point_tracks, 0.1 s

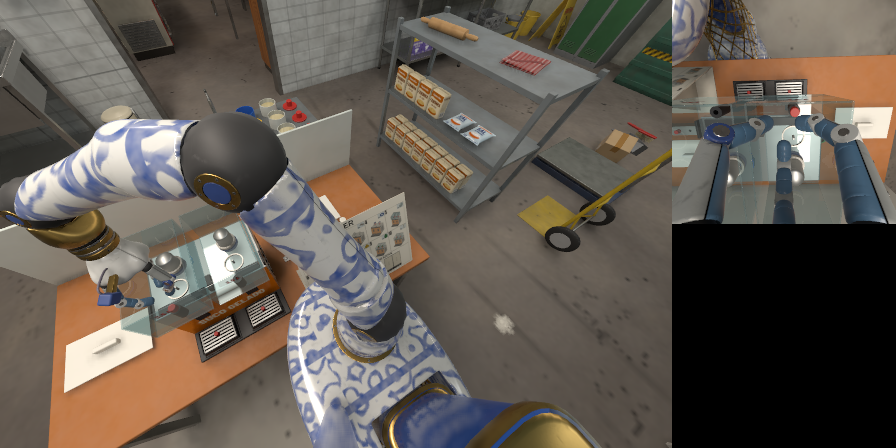R -381 143 509, 11 69 71, -99 5 10, 29, tips 0 -22 147, 20 12 147, -19 11 147. Base. Camera 878, 0 -55 -84
0: (114.0, 256.7, 0.424)
1: (167.9, 289.4, 0.507)
2: (147.0, 289.9, 0.512)
3: (0.000, -0.022, 0.147)
4: (0.020, 0.012, 0.147)
5: (-0.019, 0.011, 0.147)
base: (0.000, 0.000, 0.000)

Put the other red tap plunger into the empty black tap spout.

0: (135.0, 234.4, 0.420)
1: (185.3, 271.7, 0.502)
2: (164.5, 271.8, 0.508)
4: (0.019, 0.011, 0.147)
